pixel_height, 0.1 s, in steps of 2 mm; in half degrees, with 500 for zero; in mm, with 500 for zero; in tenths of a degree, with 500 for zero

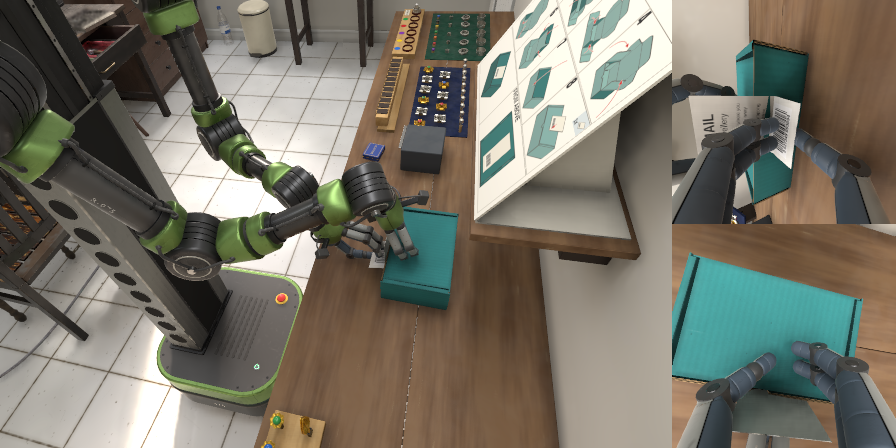R 91 696 527, 37 92 -13, 2 -15 -99, 17, tips 0 -17 145, 12 17 147, -12 17 146. L 21 737 546, 85 47 -25, -45 88 13, 13, tips 0 16 145, 12 -14 146, -12 -14 146. Base. Camera 1581, -7 76 65, 100 9 0

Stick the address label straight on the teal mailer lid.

R404242443500500501504t500496501i500500500m500499500 L374251422500500500505t500503501i500498500m500498500 B500500500
